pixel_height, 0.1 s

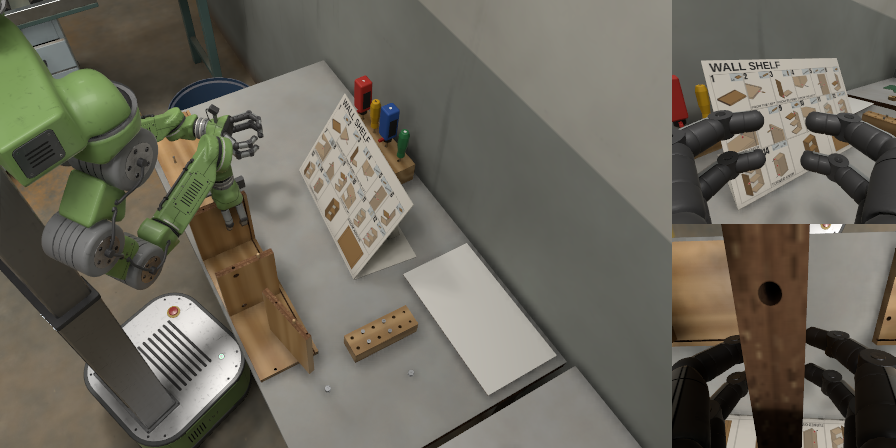R -276 1249 898, 1 100 1, -48 -1 88, 34, tips 18 -25 147, 18 25 146, -18 24 147, -18 -25 146. L -205 1168 1107, 98 0 -20, -20 0 -98, 31, tips 18 23 131, 18 -23 130, -18 -23 131, -18 22 130. Base. Camera 1389, 0 82 57, 100 0 0

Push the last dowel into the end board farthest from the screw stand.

R231221119499500501499t500500500i500500500m500500500r500500500 L260136221500500500499t500500501i500500500m500500500r500500500 B500500500
